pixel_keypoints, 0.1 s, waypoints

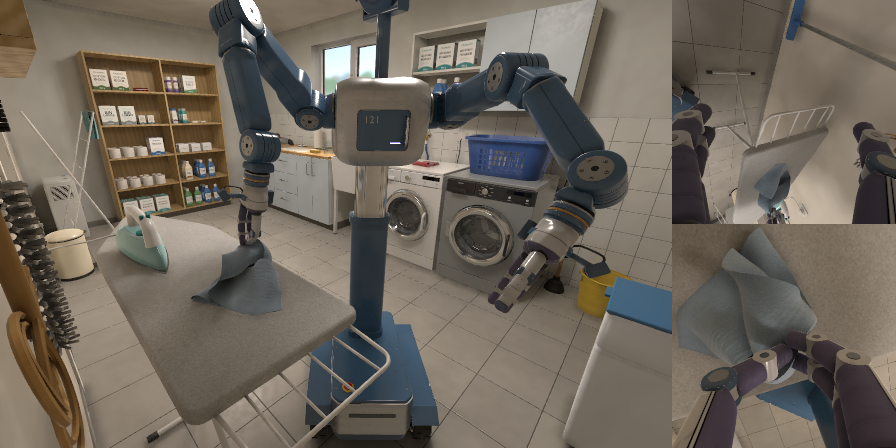R -218 42 771, -20 92 32, -52 -38 76, 0, tips 0 -1 141, 12 10 147, -12 12 147. L 266 123 493, -58 81 8, -43 -22 -87, 126, tips 0 75 145, 12 -74 147, -12 -74 147. Camera 1296, 0 -94 -34

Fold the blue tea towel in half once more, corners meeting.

R419455479416527481411523477t500501499i500500500m500498500 L712523498666613499663613499
